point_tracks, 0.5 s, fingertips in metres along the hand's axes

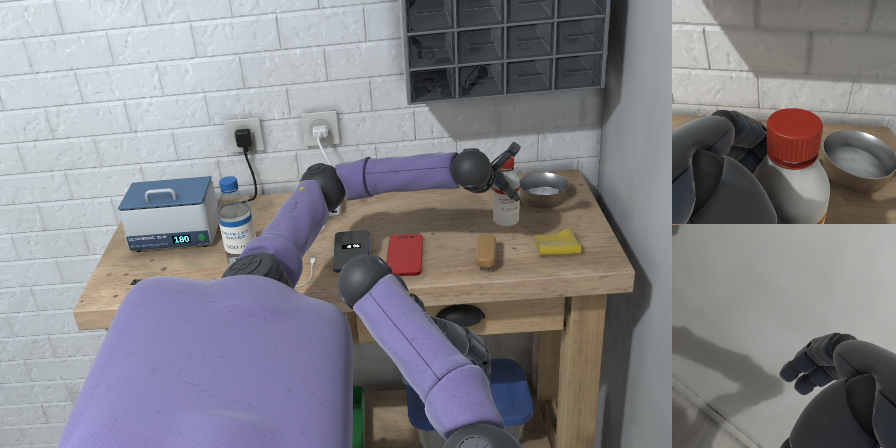R 154 211 1081, 10 86 50, 99 -7 -8, 83, tips 17 -11 104, 26 92 107, 7 92 107. L 343 -71 1571, 69 48 54, 34 44 -83, 43, tips 17 -8 106, 26 -67 106, 7 -67 106. Camera 864, -11 -86 -50
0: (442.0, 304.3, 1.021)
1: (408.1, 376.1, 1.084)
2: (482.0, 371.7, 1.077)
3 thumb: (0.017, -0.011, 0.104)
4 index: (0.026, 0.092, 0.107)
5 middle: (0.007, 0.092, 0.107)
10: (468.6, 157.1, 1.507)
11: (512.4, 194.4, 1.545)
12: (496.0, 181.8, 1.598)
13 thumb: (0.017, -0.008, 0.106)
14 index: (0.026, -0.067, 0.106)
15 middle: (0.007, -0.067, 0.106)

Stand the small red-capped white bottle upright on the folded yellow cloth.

0: (442.1, 304.3, 1.021)
1: (408.1, 376.1, 1.084)
2: (482.0, 371.7, 1.077)
10: (511.3, 161.6, 1.464)
11: (553.5, 203.0, 1.496)
12: (543.3, 191.8, 1.538)
13 thumb: (0.017, -0.027, 0.104)
14 index: (0.026, -0.055, 0.103)
15 middle: (0.007, -0.061, 0.105)
